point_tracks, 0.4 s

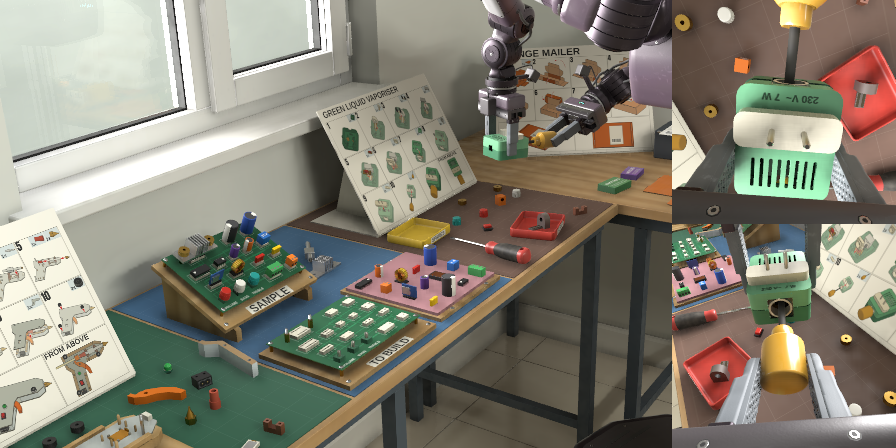R 482 -192 2053, -78 59 -20, -43 -29 86, 35. L 362 -170 1999, 6 93 35, 43 30 -85, 66. Base. Camera 1478, -6 -93 -36
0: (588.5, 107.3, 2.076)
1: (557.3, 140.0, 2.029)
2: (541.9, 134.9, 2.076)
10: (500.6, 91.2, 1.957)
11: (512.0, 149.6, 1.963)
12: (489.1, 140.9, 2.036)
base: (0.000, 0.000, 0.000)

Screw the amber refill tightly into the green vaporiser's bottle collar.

0: (583.3, 108.2, 2.070)
1: (550.6, 140.6, 2.027)
2: (537.9, 136.3, 2.066)
10: (500.5, 91.1, 1.957)
11: (510.7, 148.9, 1.967)
12: (490.3, 141.2, 2.031)
